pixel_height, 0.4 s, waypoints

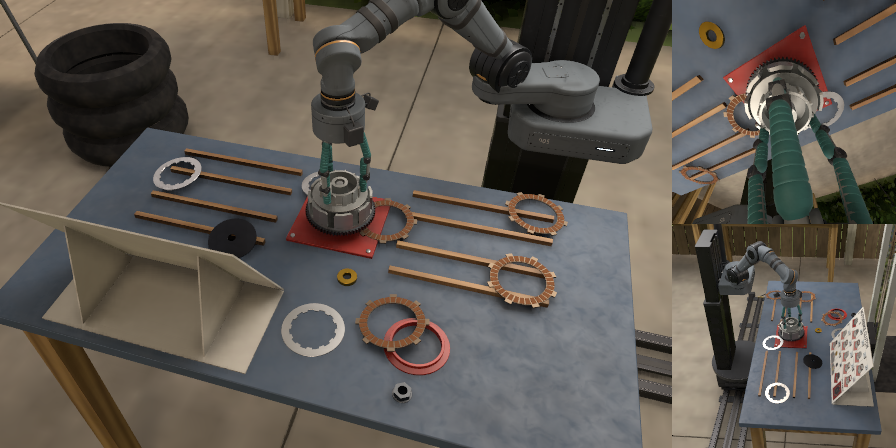R -8 790 907, 0 100 -4, -100 0 5, 79. Base. Camera 893, -1 70 71, 100 2 0

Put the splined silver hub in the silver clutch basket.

R339185102500500500487
